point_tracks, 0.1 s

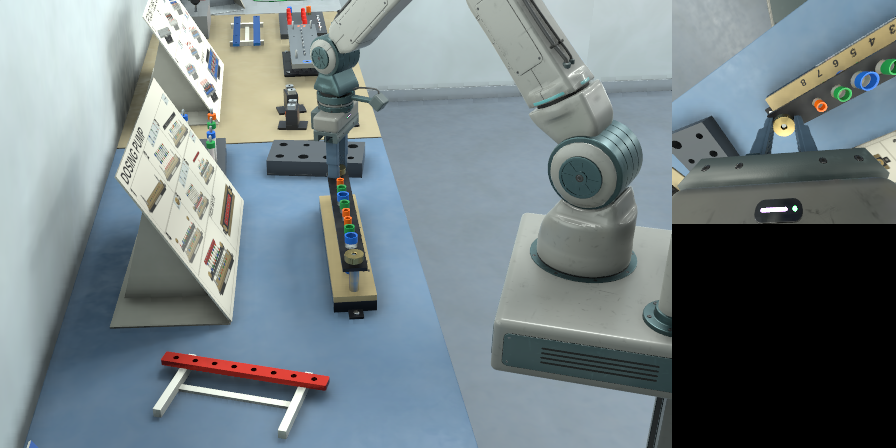R 3 -107 1752, 2 88 47, -37 45 -82, 29. Base. Camera 844, -1 -88 -48
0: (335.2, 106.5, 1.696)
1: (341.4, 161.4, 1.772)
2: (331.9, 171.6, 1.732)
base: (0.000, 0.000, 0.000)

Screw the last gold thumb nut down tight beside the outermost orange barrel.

0: (335.4, 105.4, 1.695)
1: (344.7, 162.6, 1.762)
2: (328.4, 168.4, 1.741)
